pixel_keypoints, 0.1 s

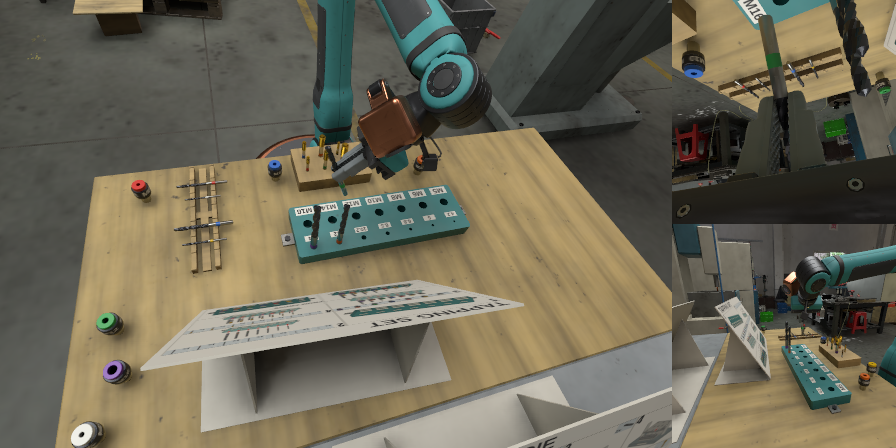R 7 -94 605, -74 42 53, 8 83 -55, 9. Camera 627, 11 -55 -83

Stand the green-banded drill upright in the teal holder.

R604405506534434466535447473
